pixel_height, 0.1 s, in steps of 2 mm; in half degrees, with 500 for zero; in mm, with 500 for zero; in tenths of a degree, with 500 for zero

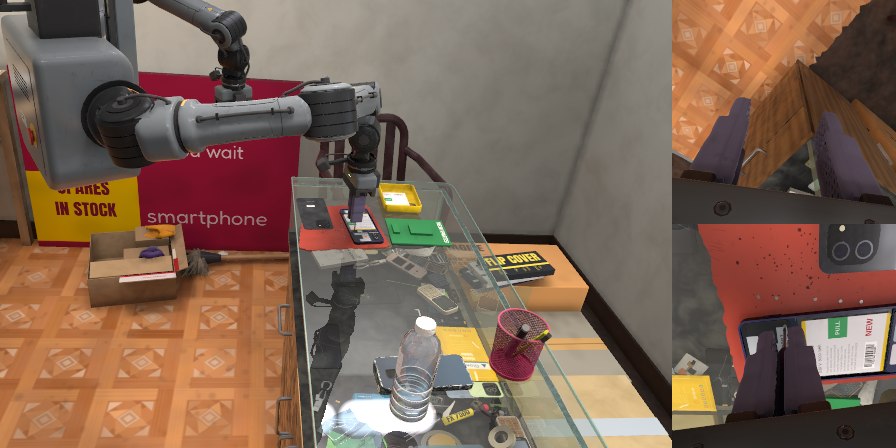R 112 704 1269, 0 100 0, -30 0 95, 9. L -235 662 1649, 0 100 -1, 83 0 56, 50. Base. Camera 1723, 5 50 87, 100 -9 0

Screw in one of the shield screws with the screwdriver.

R354213512500497501491 L232127531 B500500500
